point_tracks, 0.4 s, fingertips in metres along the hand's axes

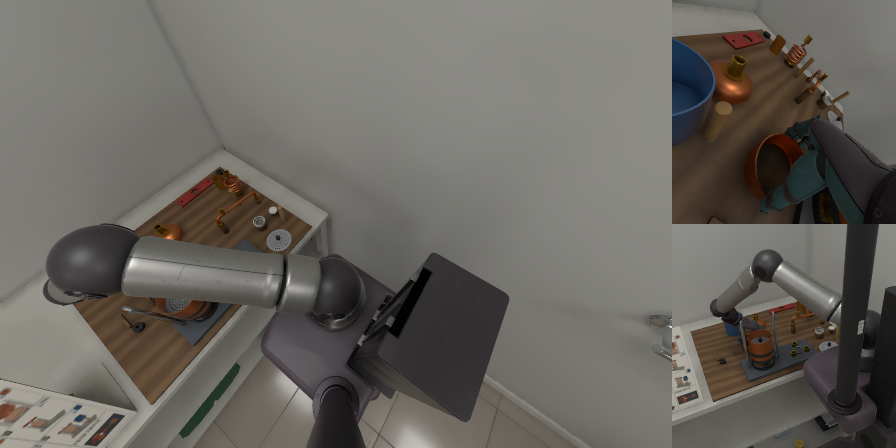R -543 164 751, 3 54 84, 53 -73 44, 93, tips 15 -8 124, 21 99 125, 4 100 125, -13 96 122, -28 94 108. Base. Camera 1547, 0 -51 -86
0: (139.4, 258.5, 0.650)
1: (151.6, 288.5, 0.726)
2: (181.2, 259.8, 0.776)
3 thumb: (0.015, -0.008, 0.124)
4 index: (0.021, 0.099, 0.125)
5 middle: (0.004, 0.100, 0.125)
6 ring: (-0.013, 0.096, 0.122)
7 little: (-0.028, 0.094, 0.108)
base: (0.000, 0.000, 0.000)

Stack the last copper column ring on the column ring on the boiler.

0: (115.9, 246.5, 0.580)
1: (134.7, 278.7, 0.660)
2: (164.1, 251.7, 0.703)
3 thumb: (0.016, 0.034, 0.125)
4 index: (0.020, 0.078, 0.127)
5 middle: (0.005, 0.085, 0.125)
6 ring: (-0.012, 0.090, 0.122)
